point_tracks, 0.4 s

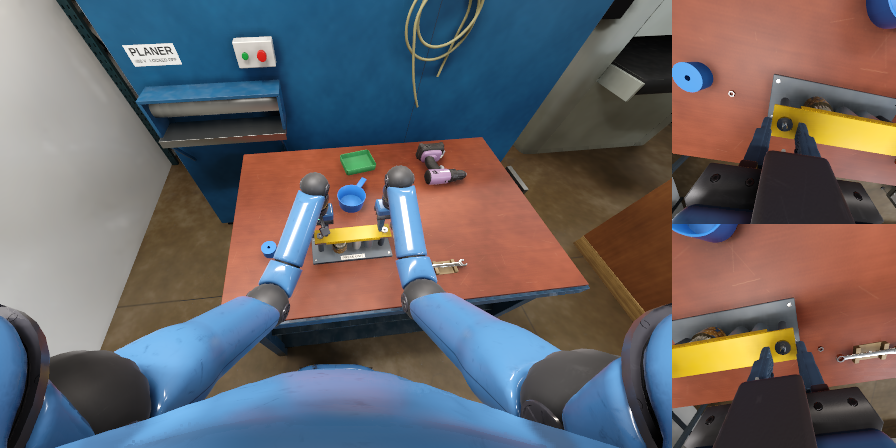R 175 7 860, 1 58 82, 99 -10 6, 35. L -58 28 846, 0 58 82, 99 -10 7, 35. Base. Head 0 55. Camera 845, 0 -57 -82
0: (391.5, 202.7, 0.762)
1: (377.5, 225.8, 0.858)
2: (393.0, 224.1, 0.862)
10: (316.1, 209.3, 0.748)
11: (326.2, 230.4, 0.848)
12: (310.1, 232.0, 0.844)
base: (0.000, 0.000, 0.000)
head: (-0.002, 0.962)

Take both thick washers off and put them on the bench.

0: (390.3, 205.5, 0.773)
1: (381.4, 227.3, 0.870)
2: (387.0, 226.8, 0.871)
10: (316.4, 212.2, 0.758)
11: (321.5, 233.0, 0.857)
12: (315.7, 233.5, 0.856)
